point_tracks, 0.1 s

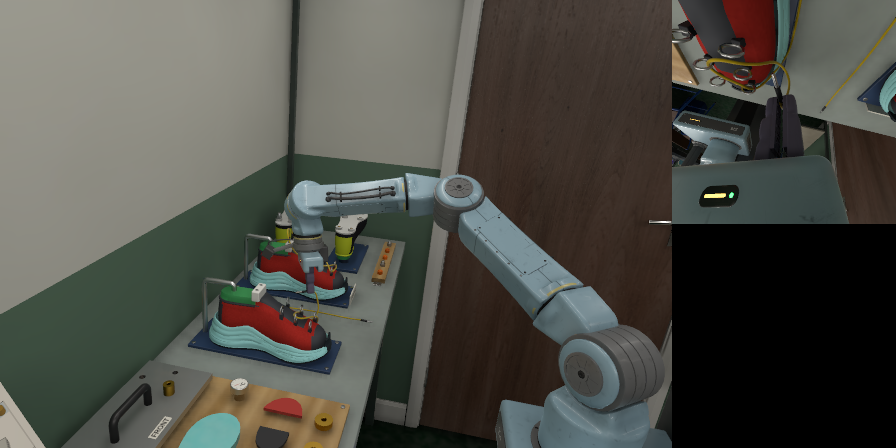R -59 144 1096, 3 99 17, -19 -16 97, 4. Camera 630, 7 -94 -33
0: (306.8, 234.4, 1.076)
1: (309.8, 287.3, 1.084)
2: (308.4, 284.3, 1.108)

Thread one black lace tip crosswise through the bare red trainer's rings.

0: (301.1, 237.4, 1.054)
1: (305.4, 291.2, 1.063)
2: (303.8, 288.8, 1.082)
